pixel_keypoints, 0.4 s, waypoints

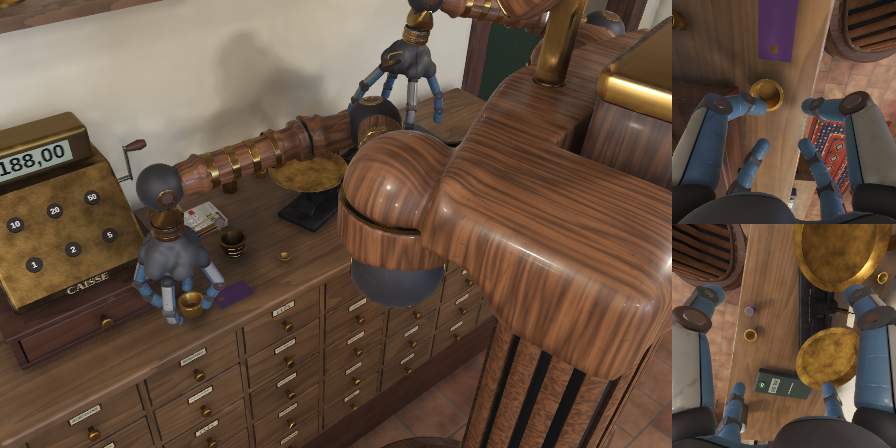R 146 -272 1480, -18 80 57, -16 -60 79, 195, tips 0 -110 179, 109 0 179, 0 109 179, -109 0 179. L -312 155 1231, -3 78 63, 100 3 0, 72, tips 0 46 178, 45 0 178, 0 -45 178, -45 0 178. Base. Camera 973, 2 -78 -62

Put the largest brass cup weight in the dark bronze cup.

R570264500569365500549304500 L348533524375594528335599519t500497500i498500500m500502500r502500500 B500500500
